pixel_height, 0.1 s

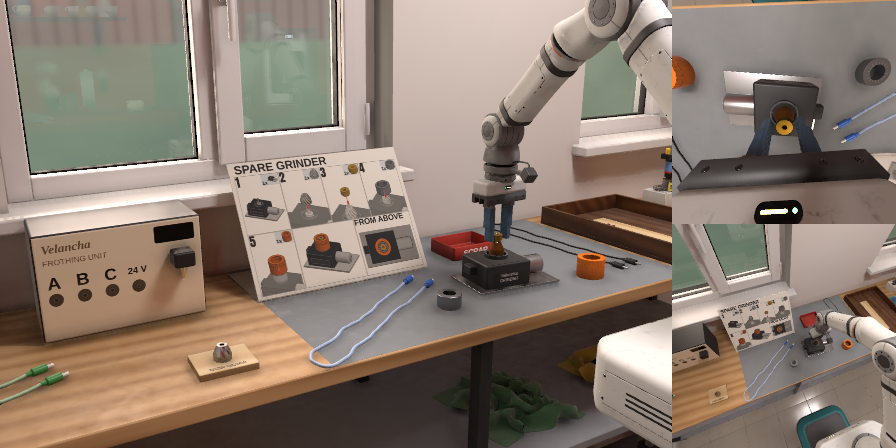R 338 415 1382, 0 100 0, -86 0 -52, 34. Base. Camera 525, 0 27 96, 100 2 0

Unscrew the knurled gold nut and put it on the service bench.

R496233111500560500500 B500500500
